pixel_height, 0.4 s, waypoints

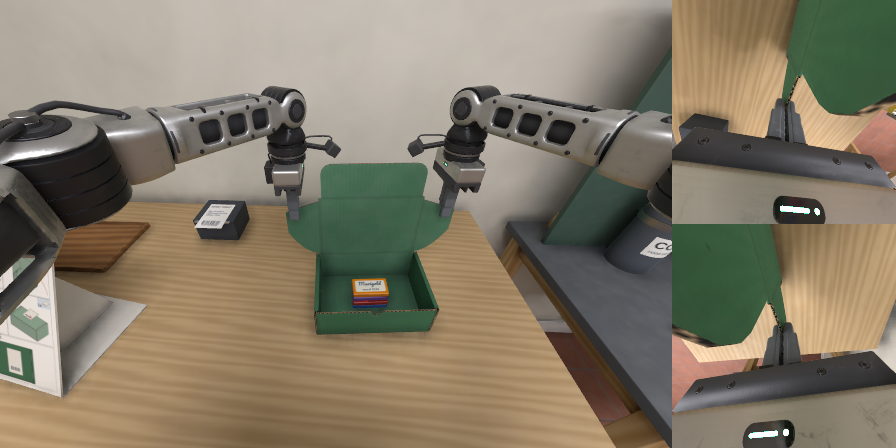R 235 322 452, 0 100 -5, -4 5 100, 2. L -88 321 441, 0 100 -4, 4 -4 -100, 2. Base. Camera 524, 0 62 78, 100 0 0

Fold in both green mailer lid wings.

R445213202505516499498 L293215204504485500498 B500500500
